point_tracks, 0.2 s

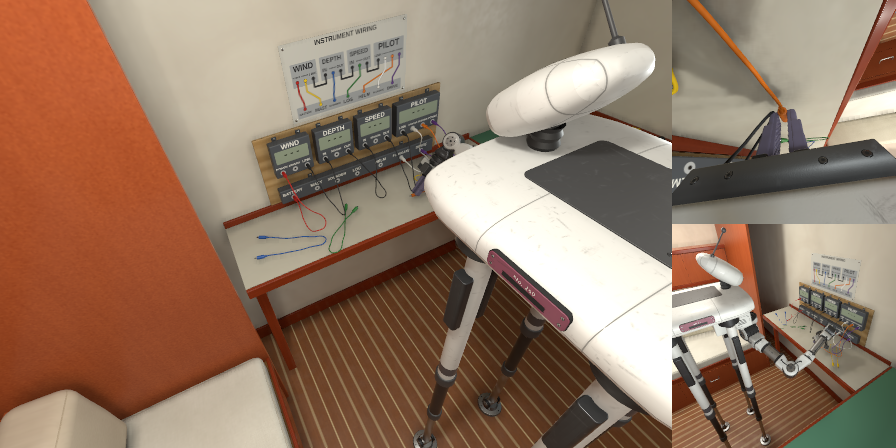R 314 -127 1358, -49 76 43, 34 62 -71, 11. Base. Camera 1705, -11 -72 -68
0: (435.0, 164.7, 1.307)
1: (413.9, 188.1, 1.369)
2: (418.0, 192.5, 1.347)
base: (0.000, 0.000, 0.000)

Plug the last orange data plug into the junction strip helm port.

0: (441.6, 166.8, 1.269)
1: (419.9, 190.8, 1.331)
2: (422.3, 193.8, 1.317)
